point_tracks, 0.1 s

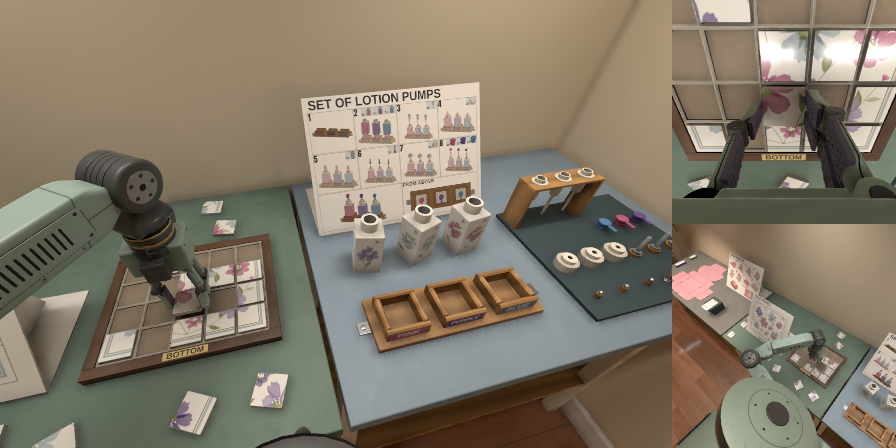R -267 128 552, 0 74 68, 97 -16 17, 47. Base. Camera 511, 0 -74 -68
0: (159.1, 248.9, 0.471)
1: (164.8, 298.7, 0.546)
2: (204.8, 291.0, 0.558)
base: (0.000, 0.000, 0.000)

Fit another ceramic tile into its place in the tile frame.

0: (160.9, 252.1, 0.476)
1: (167.4, 300.8, 0.552)
2: (204.8, 293.6, 0.563)
